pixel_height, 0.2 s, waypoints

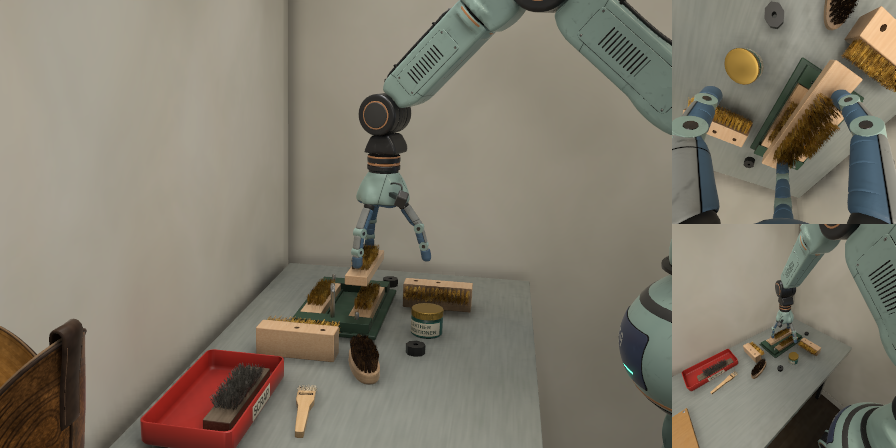R 89 383 1358, 0 100 -1, -98 0 22, 131, tips 0 -82 146, 60 32 151, -61 33 151. Base. Camera 529, 0 24 97, 100 -1 0

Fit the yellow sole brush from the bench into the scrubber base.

R367244146501505500486t500500501i490498501m511499502 B500500500
